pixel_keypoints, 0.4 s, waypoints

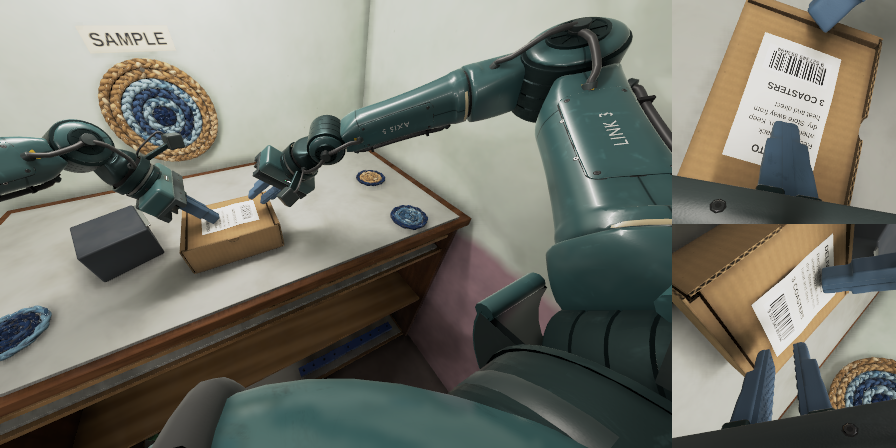R -167 -62 496, -73 36 58, -68 -30 -67, 18. L -262 -16 479, 47 44 77, 51 57 -64, 0. Base. Camera 394, 0 -75 -66

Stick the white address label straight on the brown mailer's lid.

R489374488464434517434409458 L314440505377493504376485504 B500500500
